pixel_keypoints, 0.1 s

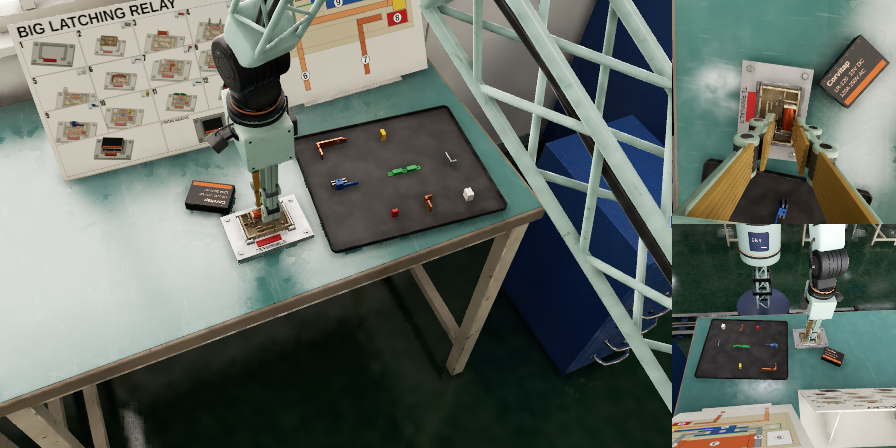R -128 -38 1170, -2 59 81, -39 -75 54, 27. Camera 975, 2 -59 -81

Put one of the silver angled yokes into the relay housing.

R426407504435482505427459503
